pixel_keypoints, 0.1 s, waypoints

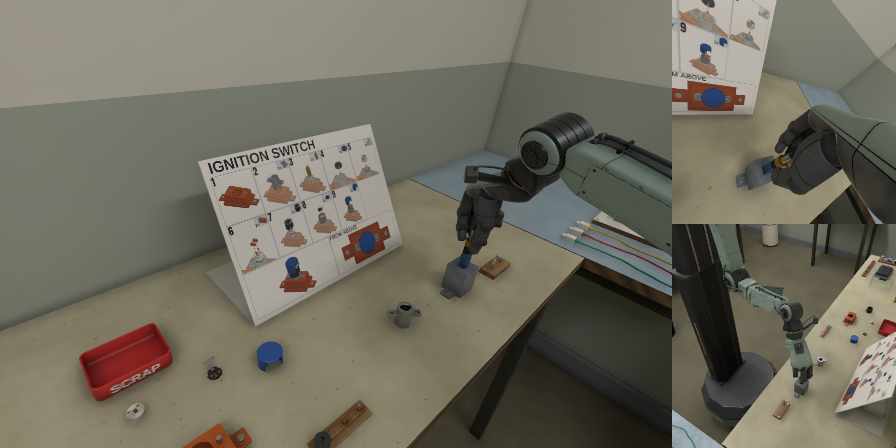R 266 30 718, -8 87 49, 5 -49 87, 23, tips 19 35 149, 31 77 150, 8 77 150, -14 48 80. Base. Camera 508, 7 -85 -52

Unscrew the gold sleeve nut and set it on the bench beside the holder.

R651437500636531497632512503t500500500i500500500m500500500r500500500 B500500500
